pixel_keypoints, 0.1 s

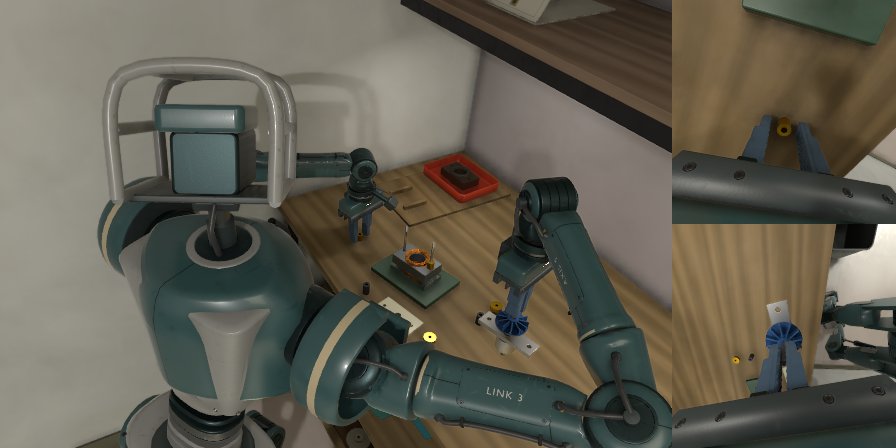R 289 131 901, -1 78 62, -75 41 -52, 7. L 61 25 1437, 0 78 62, -74 42 -52, 32. Base. Camera 930, 1 -78 -62

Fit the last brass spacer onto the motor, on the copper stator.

R695535499682615497674624501 L524456500518517504527510496 B500500500
